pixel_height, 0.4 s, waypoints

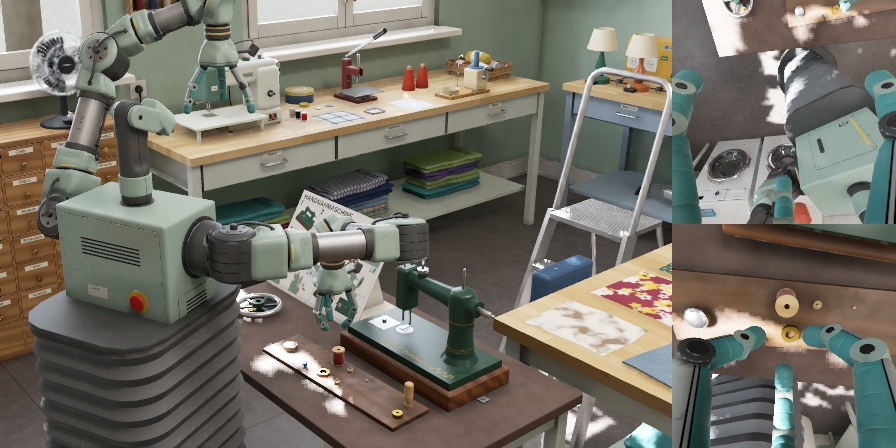R -8 1014 1945, 1 100 0, 28 -1 -96, 38, tips 0 -27 147, 24 14 147, -23 14 147. L -266 486 2012, 0 100 0, 89 0 -46, 142, tips 0 82 147, 71 -41 147, -71 -41 147. Base. Camera 1150, 0 36 93, 100 0 0

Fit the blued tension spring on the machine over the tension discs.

R303348066500492501501i500500500m500500500 L220103664500500500500 B500500500
